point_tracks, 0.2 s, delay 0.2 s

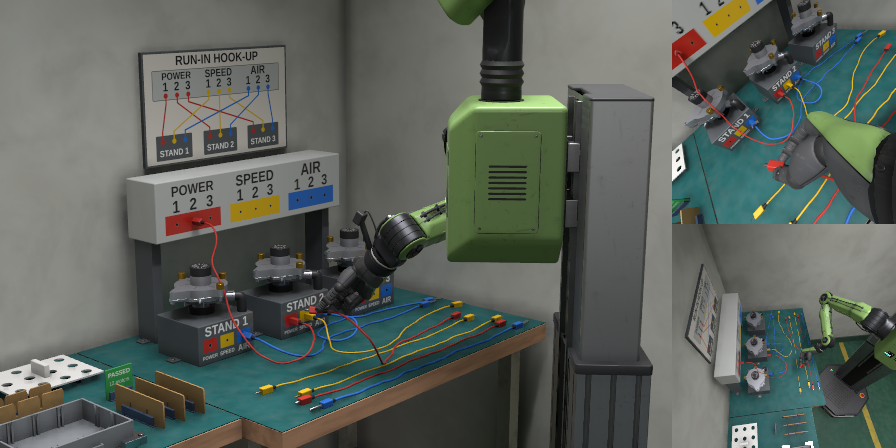R -26 161 2052, -76 64 -10, 8 24 97, 2, tips 16 35 124, 16 58 125, 7 45 63, -10 44 56. Base. Camera 733, -1 -98 -21
0: (368.7, 266.5, 2.063)
1: (321.0, 305.7, 2.041)
2: (322.0, 307.5, 2.062)
3: (0.016, 0.035, 0.124)
4: (0.016, 0.058, 0.125)
5: (0.007, 0.045, 0.063)
6: (-0.010, 0.044, 0.056)
base: (0.000, 0.000, 0.000)

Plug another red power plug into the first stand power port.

0: (368.3, 266.5, 2.063)
1: (320.6, 305.7, 2.041)
2: (321.5, 307.5, 2.061)
3: (0.018, 0.049, 0.120)
4: (0.018, 0.045, 0.121)
base: (0.000, 0.000, -0.066)
